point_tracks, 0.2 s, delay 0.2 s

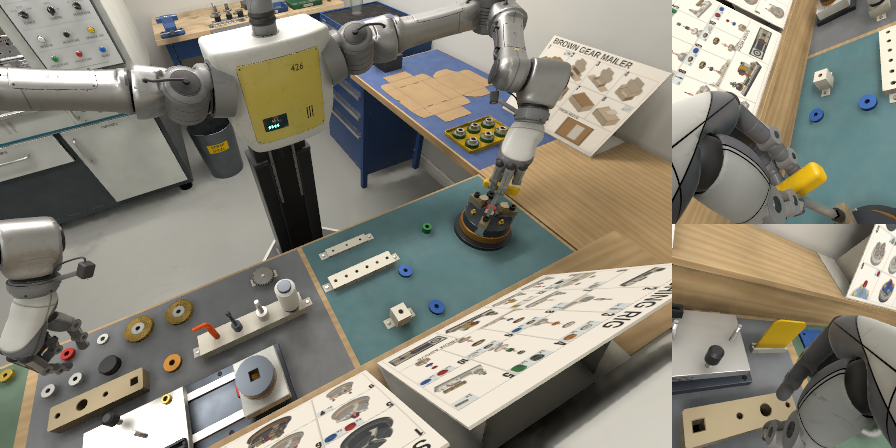R -495 245 575, 7 66 75, -28 73 -62, 10, tips 16 33 135, 17 71 136, 7 47 81, -11 43 71. L 390 -92 730, 12 68 72, 50 -67 55, 9, tips 16 -35 134, 27 -60 136, 7 -61 135, -11 -47 60. Camera 732, -6 -66 -75
0: (18.5, 327.4, 0.485)
1: (78.9, 345.0, 0.585)
2: (65.9, 361.0, 0.566)
3: (0.016, 0.033, 0.135)
4: (0.017, 0.071, 0.136)
5: (0.007, 0.047, 0.081)
6: (-0.011, 0.043, 0.071)
10: (512.8, 140.5, 0.644)
11: (499.1, 180.9, 0.738)
12: (496.6, 188.2, 0.722)
13: (0.016, -0.035, 0.134)
14: (0.027, -0.060, 0.136)
15: (0.007, -0.061, 0.135)
16: (-0.011, -0.047, 0.060)

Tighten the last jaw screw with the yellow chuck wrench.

0: (18.6, 327.2, 0.485)
1: (79.1, 344.8, 0.585)
2: (65.9, 361.0, 0.566)
4: (0.017, 0.072, 0.136)
10: (510.7, 143.7, 0.651)
11: (497.0, 184.7, 0.742)
12: (495.2, 189.6, 0.731)
13: (0.024, -0.086, 0.103)
14: (0.019, -0.031, 0.121)
15: (0.004, -0.036, 0.120)
16: (-0.011, -0.046, 0.060)
